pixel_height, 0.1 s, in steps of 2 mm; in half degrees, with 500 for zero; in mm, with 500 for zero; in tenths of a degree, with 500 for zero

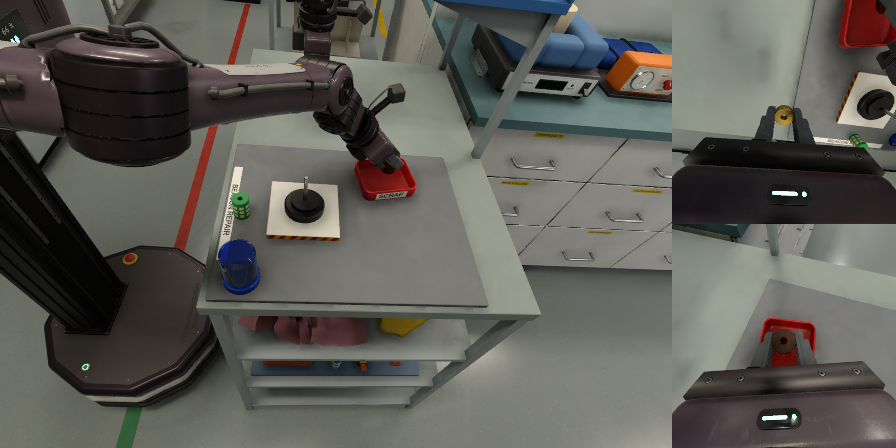R 176 499 575, 64 71 30, 43 -1 -90, 29. L 0 430 705, 0 100 0, 8 0 -100, 24. Base. Camera 1436, 9 79 61, 99 -11 0

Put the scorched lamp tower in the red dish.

R392157468500500500495 L312083503500500500489 B500500500
